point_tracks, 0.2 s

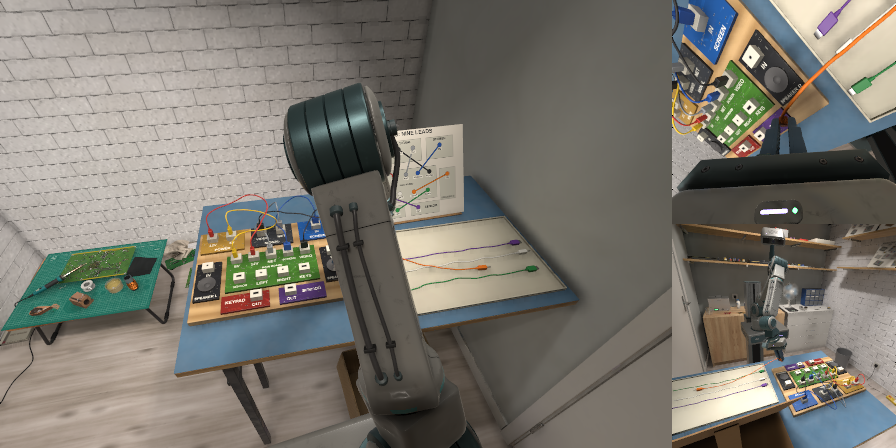R 9 96 824, -33 64 69, 82 56 -13, 11. Base. Head -16 43. Camera 1549, 0 -73 -68
0: (355.8, 231.2, 0.741)
1: (333.5, 256.8, 0.826)
2: (343.3, 263.7, 0.822)
base: (0.000, 0.000, 0.000)
head: (-0.281, 0.747)

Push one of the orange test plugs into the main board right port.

0: (343.2, 233.5, 0.731)
1: (326.2, 258.2, 0.823)
2: (333.1, 261.9, 0.822)
